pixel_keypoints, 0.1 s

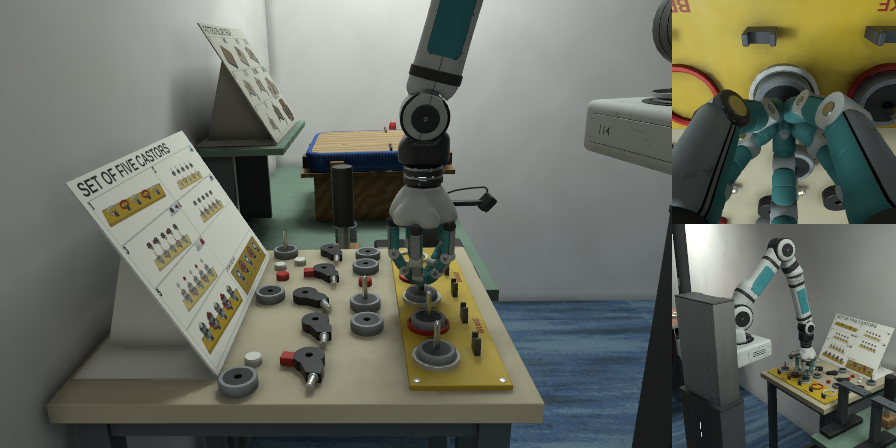R 138 81 857, 4 95 31, -84 20 -51, 7, tips 0 -11 146, 10 -4 146, 7 9 146, -7 10 146, -11 -3 146. Base. Camera 399, -4 -95 -31

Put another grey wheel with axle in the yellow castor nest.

R585466500592570501577577499t500498500i503499500m502503500r499501500l498499500 B500500500
